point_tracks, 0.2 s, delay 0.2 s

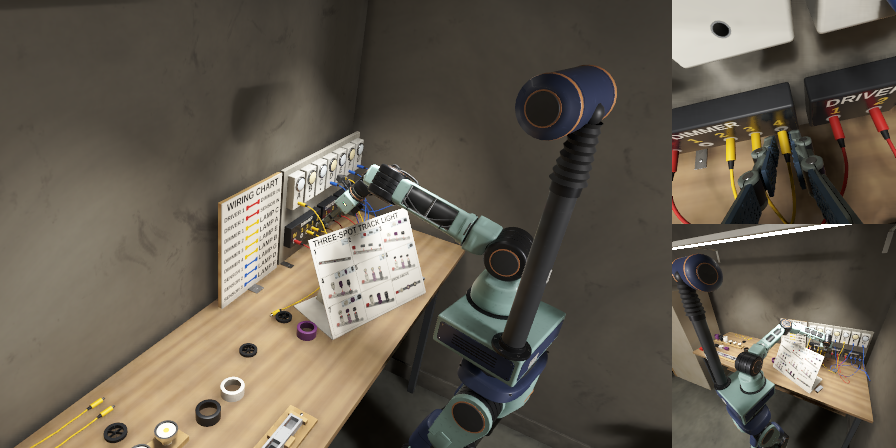R -42 -5 1941, -61 54 58, 44 -38 81, 18. Base. Camera 1036, 10 -87 -48
0: (343.8, 203.3, 1.871)
1: (321.3, 223.5, 1.925)
2: (325.9, 219.6, 1.956)
base: (0.000, 0.000, 0.000)

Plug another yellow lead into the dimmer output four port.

0: (348.2, 206.2, 1.867)
1: (325.4, 226.3, 1.922)
2: (330.1, 222.4, 1.952)
